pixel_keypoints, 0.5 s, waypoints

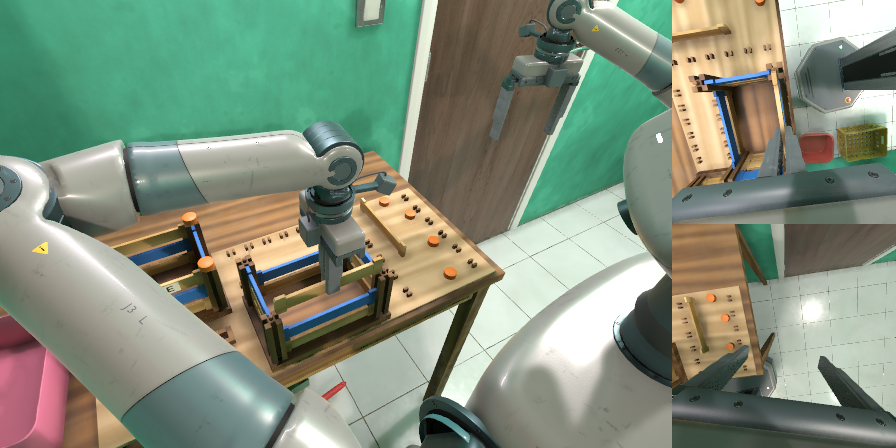R 433 -216 900, -1 74 68, 98 -12 15, 128. L -9 102 671, -1 74 68, 46 60 -65, 6. Camera 713, 1 -73 -68

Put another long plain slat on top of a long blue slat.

R703284500 L493536540496611539491600533
